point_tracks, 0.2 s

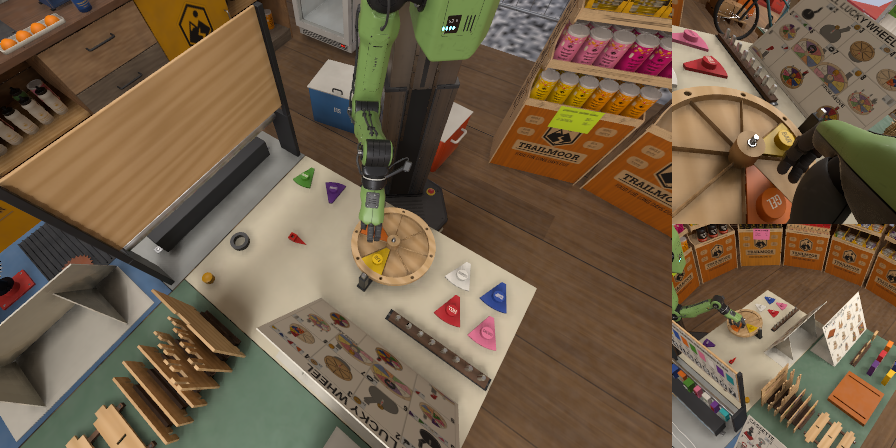R 112 7 868, 6 46 89, -16 88 -45, 56, tips 15 11 124, 24 82 125, 7 81 125, -10 41 61. Base. Camera 849, -6 -46 -89
0: (376.1, 204.2, 0.762)
1: (374.9, 214.1, 0.885)
2: (372.3, 237.4, 0.851)
3: (0.015, 0.011, 0.124)
4: (0.024, 0.082, 0.125)
5: (0.007, 0.081, 0.125)
6: (-0.010, 0.041, 0.061)
base: (0.000, 0.000, 0.000)

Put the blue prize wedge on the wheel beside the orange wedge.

0: (381.1, 207.3, 0.737)
1: (378.8, 217.4, 0.860)
2: (377.2, 241.2, 0.826)
5: (0.007, 0.082, 0.125)
6: (-0.010, 0.041, 0.065)
